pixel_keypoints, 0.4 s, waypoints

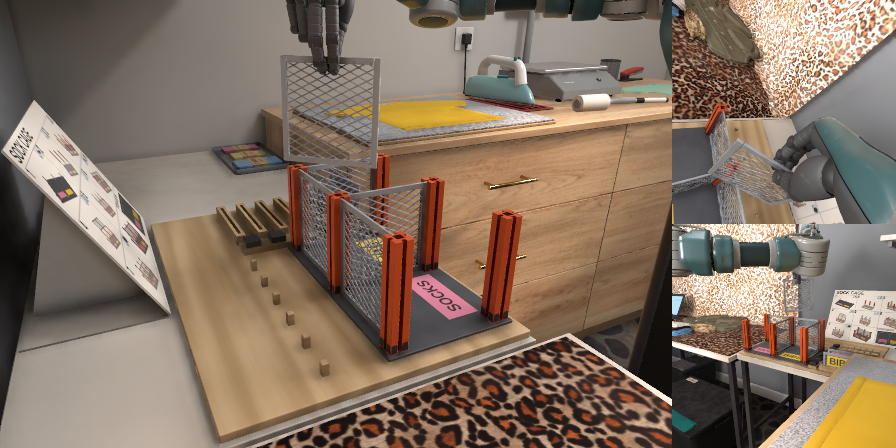R -8 -218 673, -2 94 35, -33 32 -89, 0, tips 15 42 124, 24 54 125, 7 55 125, -10 42 56, -22 41 51. Base. Camera 401, -1 -92 -39

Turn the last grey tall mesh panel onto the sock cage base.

R582118354572268360577268355t506543472i495478489m497479487r500500500l501499500
